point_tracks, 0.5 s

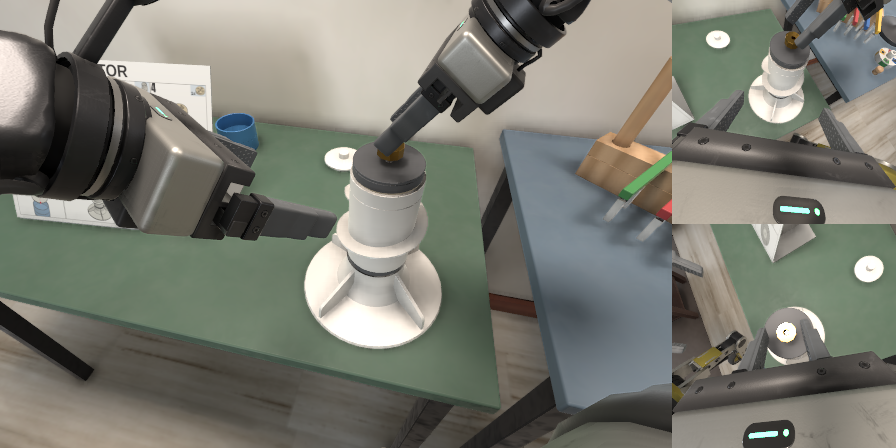R 64 -100 348, -52 41 75, 41 -65 64, 45. L -51 -32 280, 57 10 82, 66 54 -52, 105. Base. Head -22 46. Camera 471, 0 -70 -72
0: (496.6, 31.5, 0.258)
1: (386.1, 143.3, 0.328)
2: (404.4, 113.9, 0.369)
10: (119.1, 142.8, 0.182)
11: (322.2, 225.9, 0.247)
12: (237.7, 153.3, 0.313)
base: (0.000, 0.000, 0.000)
head: (-0.380, 0.800)

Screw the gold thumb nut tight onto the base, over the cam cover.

0: (447.3, -8.1, 0.258)
1: (395.7, 144.0, 0.321)
2: (391.7, 111.1, 0.366)
10: (118.9, 142.9, 0.182)
11: (322.0, 225.9, 0.247)
12: (237.6, 153.3, 0.313)
